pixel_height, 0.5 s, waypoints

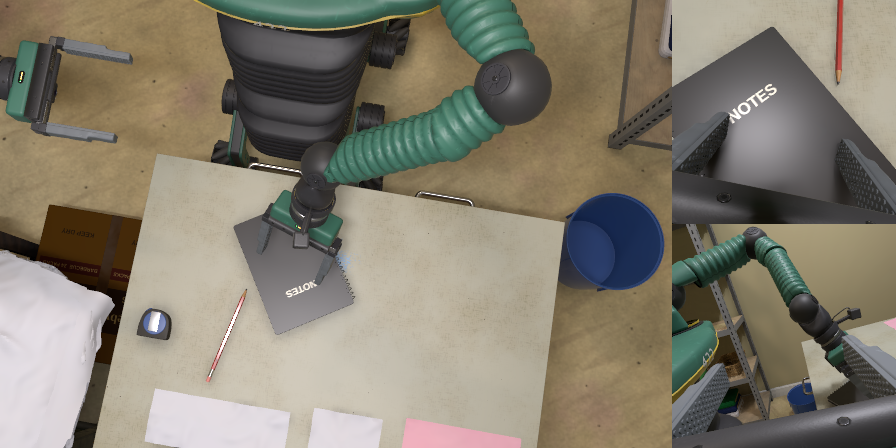R -323 1064 366, 99 7 -15, -16 5 -99, 110. L -76 1317 154, -23 87 -44, -88 0 47, 104. Camera 1346, 0 99 16, 100 0 0

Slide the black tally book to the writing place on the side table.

R114097282 L277245024501484500501
